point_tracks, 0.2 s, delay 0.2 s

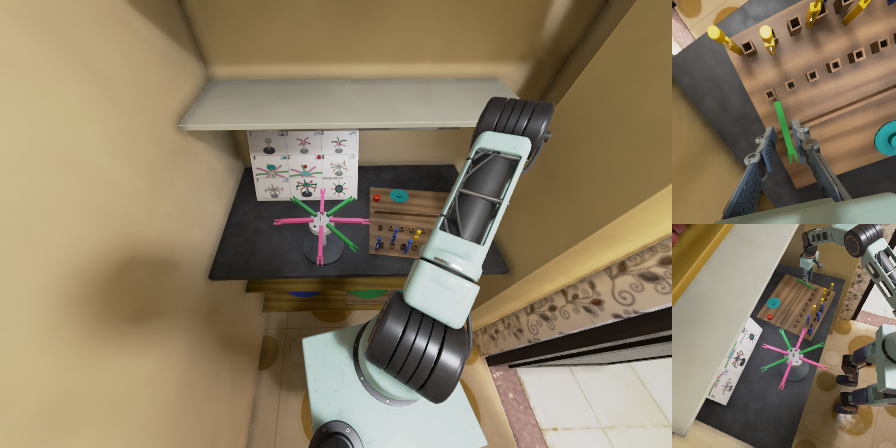R 472 -50 880, 0 60 80, -97 -19 15, 28. Camera 753, 0 -60 -80
0: (472.3, 187.3, 0.785)
1: (464.0, 211.1, 0.877)
2: (450.9, 208.8, 0.884)

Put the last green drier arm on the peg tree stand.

0: (469.4, 192.2, 0.803)
1: (461.6, 215.1, 0.895)
2: (448.8, 212.8, 0.903)
